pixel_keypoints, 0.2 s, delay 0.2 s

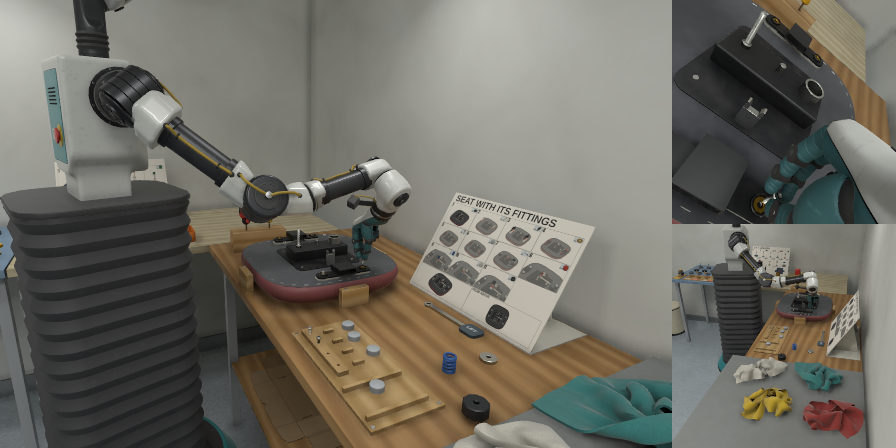R 75 82 1167, -2 97 25, -45 -24 86, 2, tips 16 37 124, 24 54 125, 7 55 125, -9 41 61, -21 40 55. Base. Camera 473, 2 -97 -26

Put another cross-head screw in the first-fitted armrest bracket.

R528481499527545502525543496t500505499i500497499m500498499r500500501l500500500 B500500500
